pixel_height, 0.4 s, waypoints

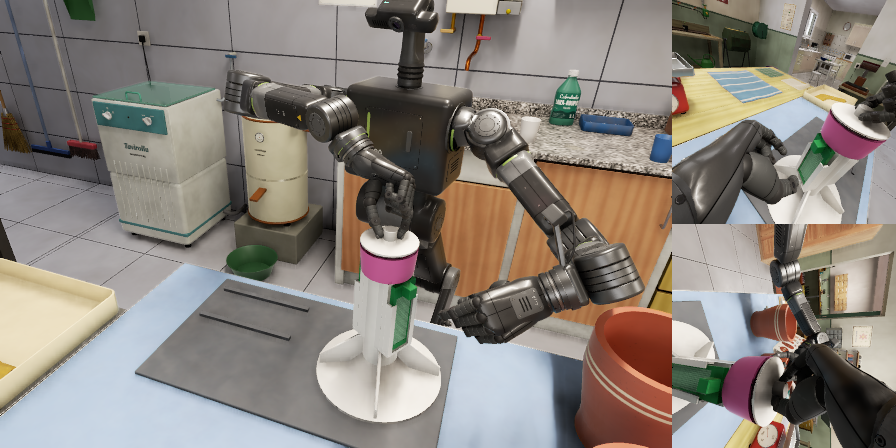R 101 377 669, -1 76 -65, 100 0 -1, 10, tips 15 29 124, 15 62 126, 7 45 63, -10 43 56, -22 42 51. L 202 466 577, -49 64 59, 78 2 63, 20, tips 15 -23 124, 15 -72 125, 6 -43 74, -10 -40 66, -22 -40 59. Camera 712, 1 48 88, 100 -2 0

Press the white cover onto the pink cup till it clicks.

R389239318500500500490t501510497i502489497m500500500r500500500l501499501 L454307247500500500501t501500500i500500500m500500500r500500500l500500499
